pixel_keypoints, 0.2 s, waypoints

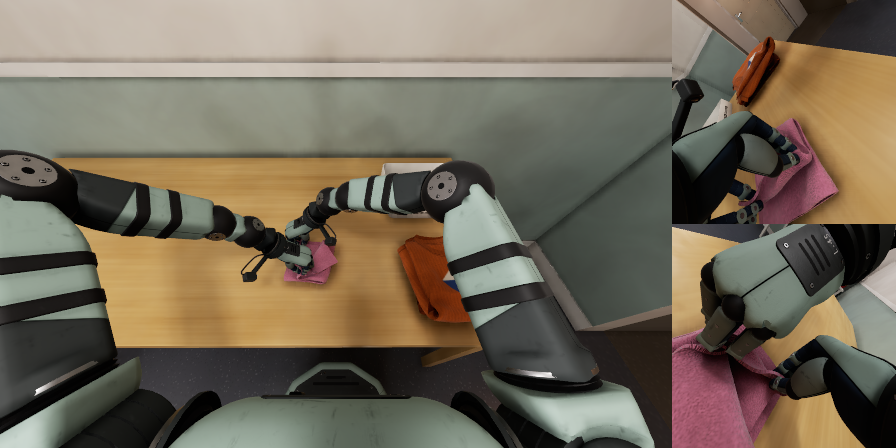R -110 65 679, 0 61 79, -100 3 -3, 0, tips 9 31 105, 14 44 106, 3 43 105, -10 38 102. L -94 132 625, 0 61 79, -100 2 -2, 0, tips 11 -30 104, 16 -42 105, 4 -43 106, -11 -39 103. Base. Head 0 52. Camera 618, 0 -61 -79

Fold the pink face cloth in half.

R457494500465530500462531500t506524490i502487494m500495497r500500500 L460537500462570500469570500t504480492i501513494m500508496r500500500 B500500500
